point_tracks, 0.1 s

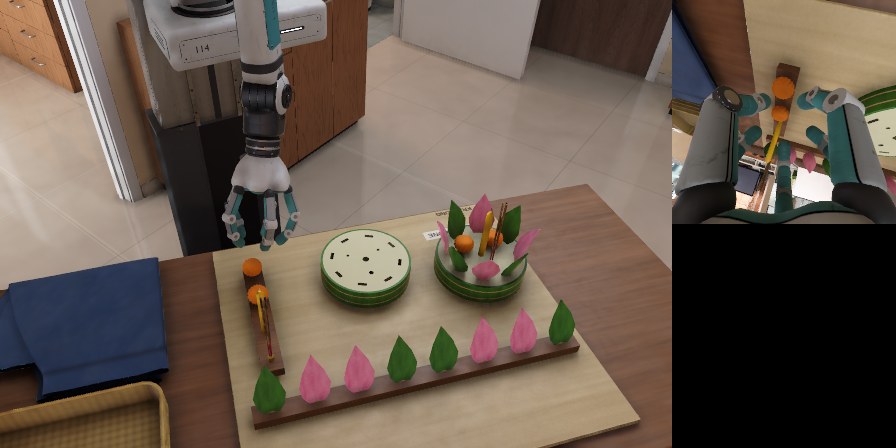R -140 22 1025, -9 95 29, 87 21 -45, 60, tips 0 -38 147, 36 -12 147, 22 31 147, -22 31 147, -36 -12 147. Base. Camera 818, -1 -75 -67
0: (260.9, 169.8, 0.991)
1: (239.9, 230.3, 1.043)
2: (275.6, 240.2, 1.008)
3: (0.000, -0.038, 0.147)
4: (0.036, -0.012, 0.147)
5: (0.022, 0.031, 0.147)
6: (-0.022, 0.031, 0.147)
7: (-0.036, -0.012, 0.147)
base: (0.000, 0.000, 0.000)

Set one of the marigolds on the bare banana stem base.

0: (257.2, 172.4, 0.995)
1: (239.5, 231.4, 1.055)
2: (270.5, 243.1, 1.009)
